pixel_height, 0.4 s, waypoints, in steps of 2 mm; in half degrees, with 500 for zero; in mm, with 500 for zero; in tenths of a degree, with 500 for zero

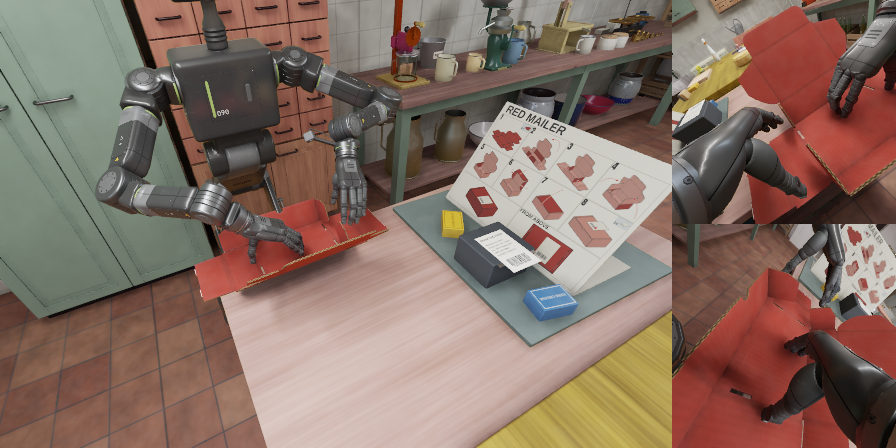R -178 595 633, 3 100 0, 93 -3 37, 96, tips 16 -11 122, 21 105 125, 4 106 125, -12 107 122, -28 103 103. L -12 546 743, -19 96 -20, -29 14 95, 96, tips 15 12 123, 21 -106 124, 4 -107 125, -13 -107 121, -28 -105 102. Base. Camera 1430, -3 62 78, 100 4 0

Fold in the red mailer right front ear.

R274256410500500504491t501503500i500502500m500492502r500500500l499501500 L324194463496519501499t500500500i500499500m500500500r501500500l500500500 B500500500
